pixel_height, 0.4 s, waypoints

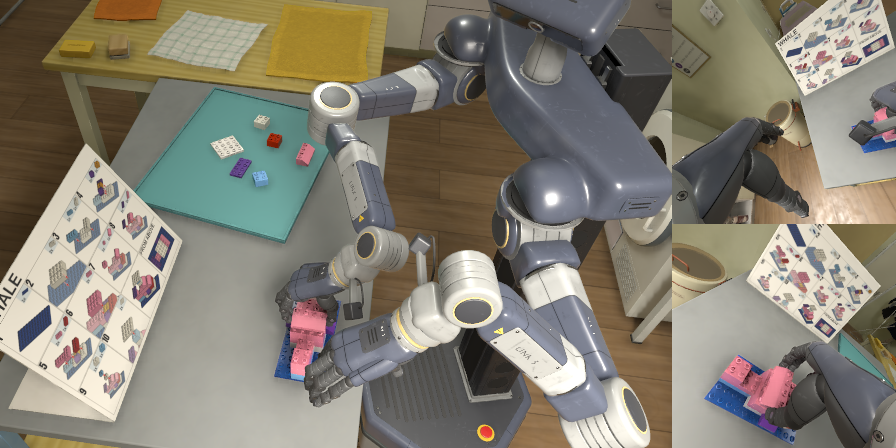R -5 941 616, 0 100 0, -99 0 17, 58, tips 15 8 124, 24 81 125, 6 81 125, -10 43 56, -22 42 51. L 64 753 401, 0 100 0, 99 0 13, 96, tips 15 12 123, 21 -106 124, 4 -106 125, -13 -107 122, -28 -104 102. Base. Camera 1034, 4 74 67, 100 -5 0

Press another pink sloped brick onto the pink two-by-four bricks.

R306319084500501500485t502528496i499485498m499487497r500499500l500500500 L354373280 B500500500
